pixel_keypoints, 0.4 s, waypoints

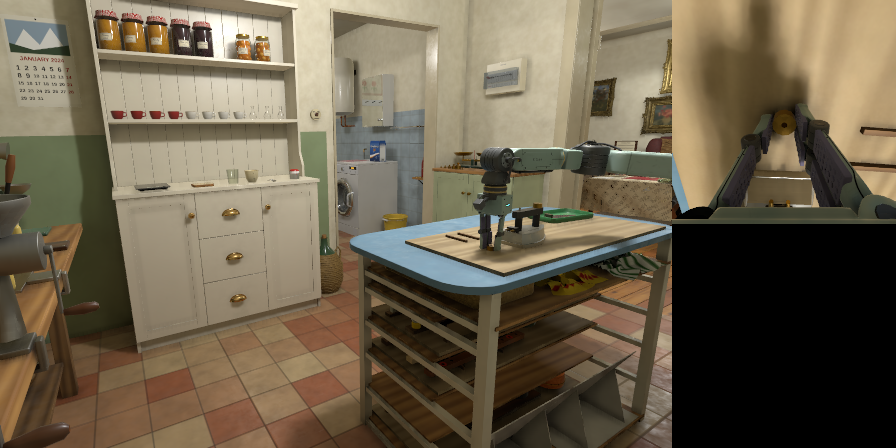R 462 57 1144, 3 98 22, -56 -17 81, 25. Base. Camera 1129, -3 -98 -22

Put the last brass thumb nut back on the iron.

R659436491663498498650496484 B500500500
